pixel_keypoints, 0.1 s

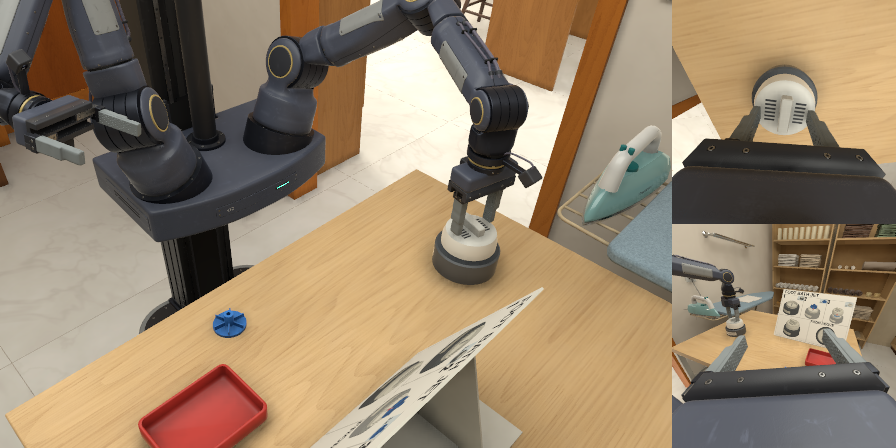R -342 -123 864, 91 33 -25, -39 46 -80, 110. L 246 -6 1043, -3 78 63, -85 31 -42, 66. Base. Camera 1591, 3 -78 -63

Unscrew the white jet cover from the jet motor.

R208341500300354500238399500 L648410499617504501654483499 B500500500
